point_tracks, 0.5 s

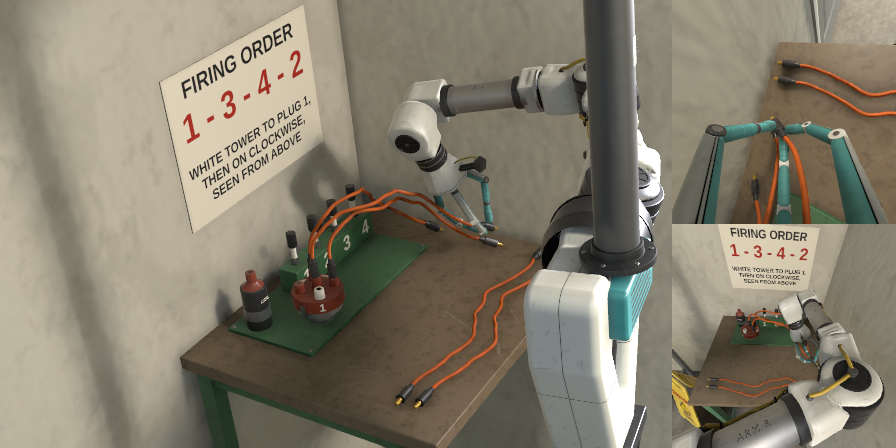R 291 6 2093, 52 61 59, -62 75 -23, 12, tips 0 -20 199, 6 4 198, -8 5 198. Base. Camera 1125, -13 -87 -48
0: (453.4, 187.9, 2.022)
1: (485.4, 220.0, 2.097)
2: (476.0, 232.1, 2.089)
3: (0.000, -0.020, 0.199)
4: (0.006, 0.004, 0.198)
5: (-0.008, 0.005, 0.198)
base: (0.000, 0.000, 0.000)

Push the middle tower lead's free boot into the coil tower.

0: (428.1, 156.4, 1.978)
1: (453.4, 191.4, 2.063)
2: (450.7, 199.4, 2.053)
3: (0.000, -0.010, 0.196)
4: (-0.004, -0.004, 0.194)
5: (0.002, -0.001, 0.194)
